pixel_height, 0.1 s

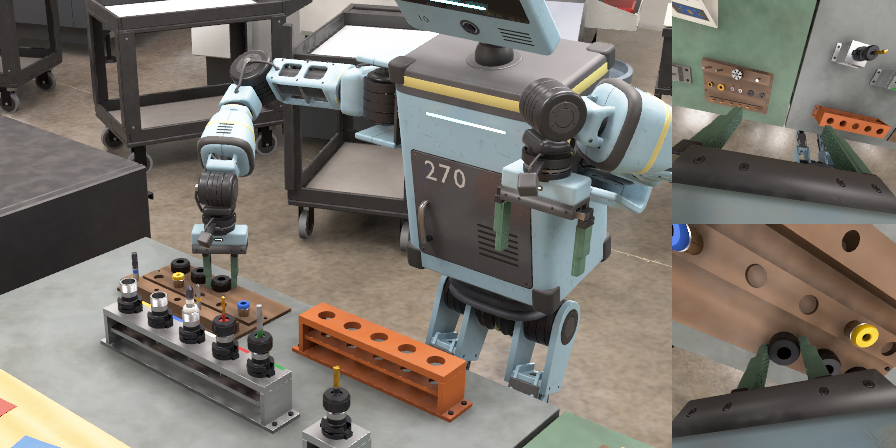R -236 996 1978, -1 100 0, -100 -1 1, 42. L 284 620 1319, 0 100 1, -76 -1 65, 110. Base. Camera 1021, 0 40 92, 100 0 0

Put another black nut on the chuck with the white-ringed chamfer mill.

R221280025500500500490 L538253401 B500500500
